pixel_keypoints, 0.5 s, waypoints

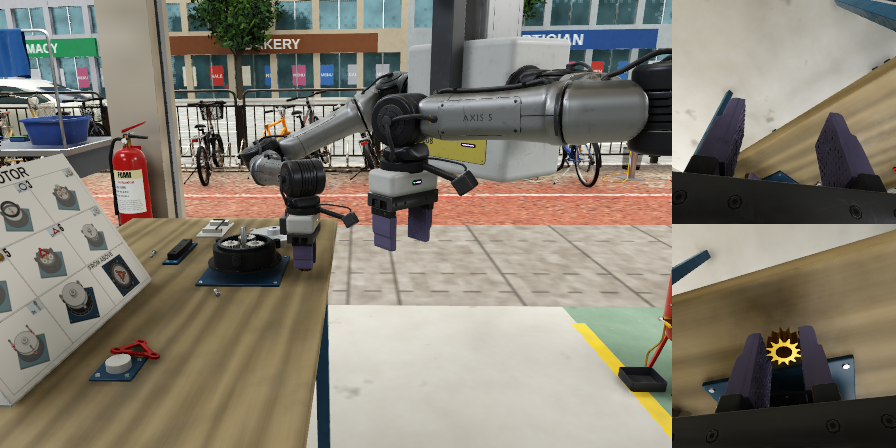R -64 74 1062, 1 96 27, -13 27 -95, 26. L 100 18 771, 1 96 27, -79 18 -58, 60. Base. Camera 399, -1 -96 -27

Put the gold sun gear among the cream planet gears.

R428402495431486484429490507 L567398500 B500500500
